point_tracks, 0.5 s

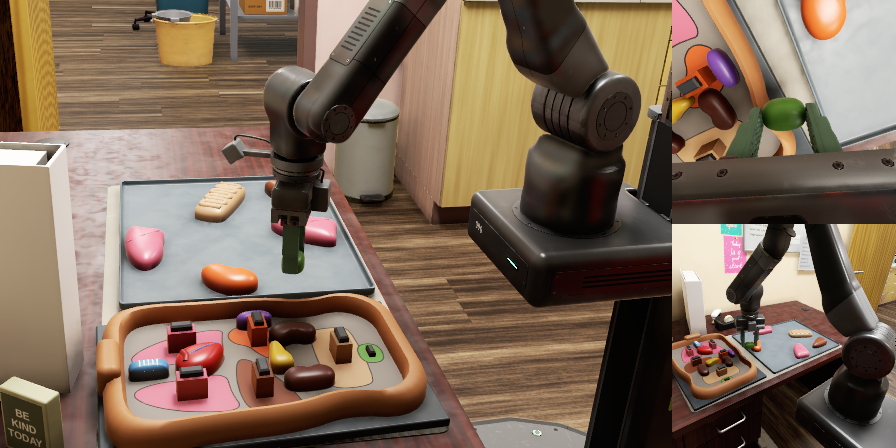R -59 44 1216, -5 90 42, 12 -42 90, 42. Camera 1401, 5 -91 -42
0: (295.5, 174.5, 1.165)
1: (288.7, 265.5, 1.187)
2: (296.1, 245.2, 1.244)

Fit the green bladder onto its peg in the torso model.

0: (368.4, 214.1, 1.074)
1: (366.9, 310.1, 1.101)
2: (357.7, 289.3, 1.148)
